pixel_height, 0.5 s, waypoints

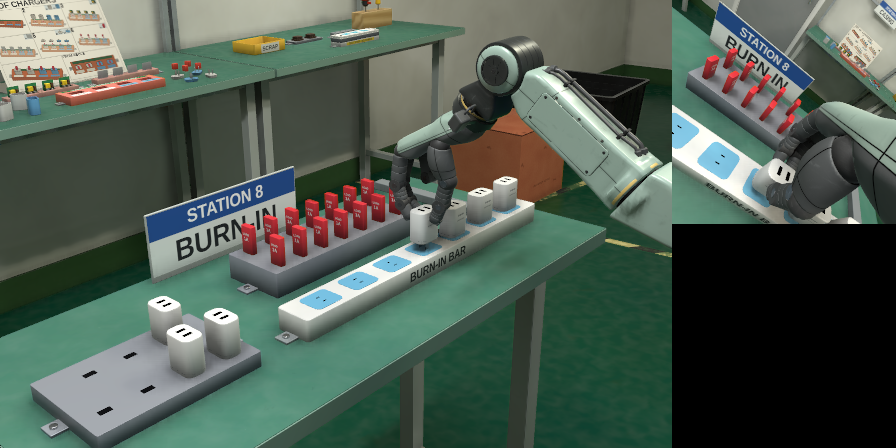R 122 444 1140, 0 100 0, -73 0 69, 24, tips 20 36 149, 31 79 150, 9 78 150, -13 51 68. Camera 540, -1 38 93, 100 3 0

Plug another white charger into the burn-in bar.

R424217083500500500485t504531489i498485495m499485494r500499500
